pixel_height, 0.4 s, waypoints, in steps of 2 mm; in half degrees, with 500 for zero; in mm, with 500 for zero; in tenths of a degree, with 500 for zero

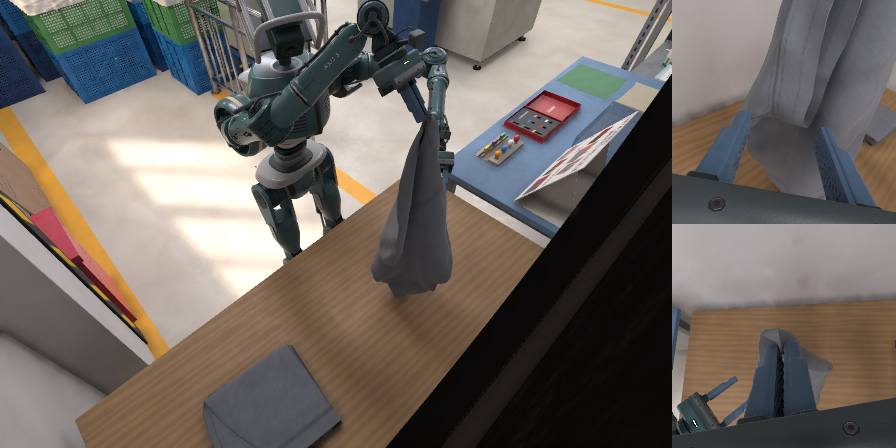R 155 475 693, 47 75 -46, -63 -8 -77, 3. L 240 792 789, -15 27 -95, -99 0 15, 53. Base. Camera 1945, -4 76 65, 100 5 0

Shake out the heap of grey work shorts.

R420114735500500500498 L432189576500500500500 B500500500
